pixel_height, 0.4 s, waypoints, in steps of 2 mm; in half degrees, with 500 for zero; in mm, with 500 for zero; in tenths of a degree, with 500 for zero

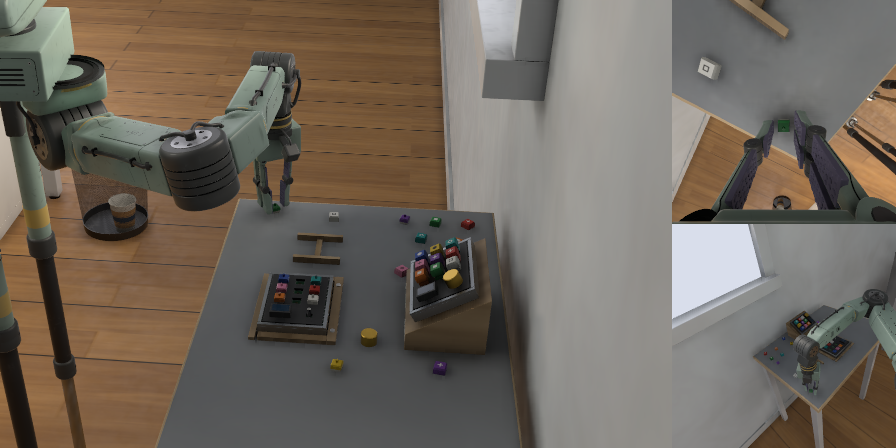R -96 862 1504, 0 100 1, -89 0 -46, 26. Base. Camera 1694, 1 52 85, 100 -2 0

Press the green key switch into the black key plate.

R274198414500500500500 B500500500
